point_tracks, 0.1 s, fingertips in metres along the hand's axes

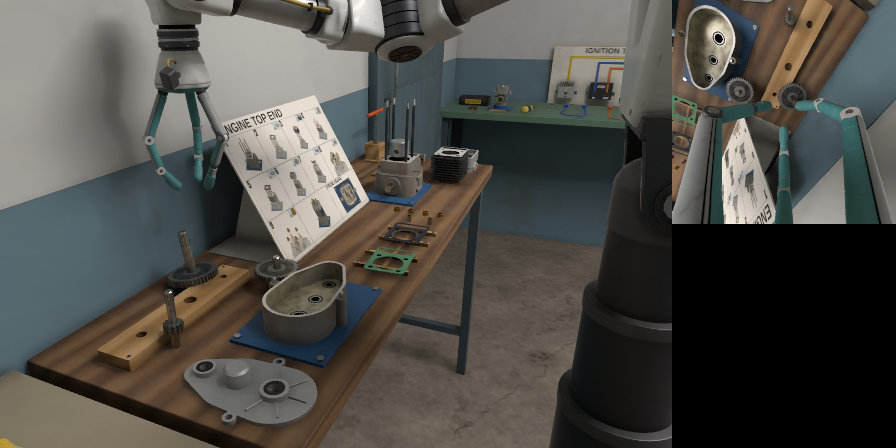R -231 -71 857, 1 93 37, -89 -16 43, 42, tips 0 -28 200, 23 14 200, -24 14 200. Base. Camera 451, -1 -93 -37
0: (184.9, 104.8, 0.812)
1: (208.1, 181.7, 0.843)
2: (178.6, 176.9, 0.870)
3 thumb: (0.000, -0.028, 0.200)
4 index: (0.023, 0.014, 0.200)
5 middle: (-0.024, 0.014, 0.200)
base: (0.000, 0.000, 0.000)

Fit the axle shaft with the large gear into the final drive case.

0: (172.8, 114.5, 0.833)
1: (197.9, 189.4, 0.863)
2: (166.5, 184.0, 0.893)
3 thumb: (0.000, -0.031, 0.199)
4 index: (0.026, 0.015, 0.199)
5 middle: (-0.027, 0.015, 0.200)
